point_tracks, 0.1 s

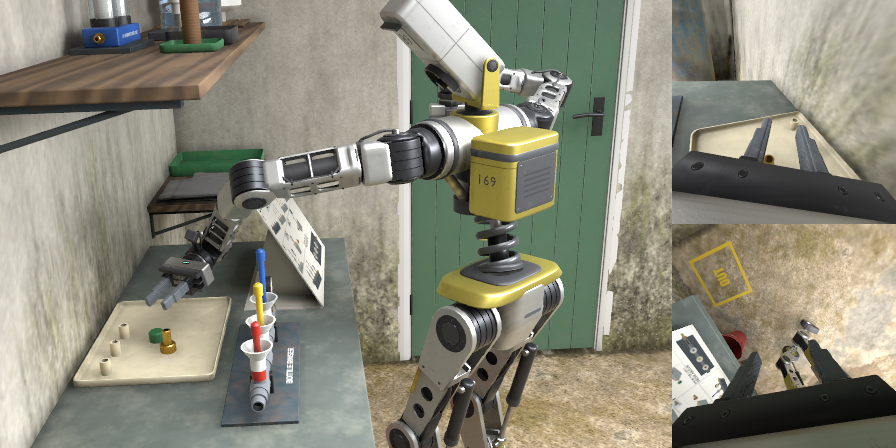R 311 -207 1983, 3 95 31, 100 0 -10, 66. L -375 164 1538, -46 55 -70, -87 -11 48, 34. Base. Camera 1529, -3 -95 -32
0: (449.8, 103.2, 1.945)
1: (433.1, 147.4, 1.987)
2: (464.9, 147.1, 1.979)
10: (191.7, 266.8, 1.622)
11: (148.2, 298.2, 1.551)
12: (167.6, 302.5, 1.525)
base: (0.000, 0.000, 0.000)

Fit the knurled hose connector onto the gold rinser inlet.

0: (449.8, 103.2, 1.945)
1: (433.1, 147.4, 1.987)
2: (464.9, 147.1, 1.978)
10: (196.4, 276.3, 1.627)
11: (153.4, 307.0, 1.553)
12: (173.3, 311.6, 1.528)
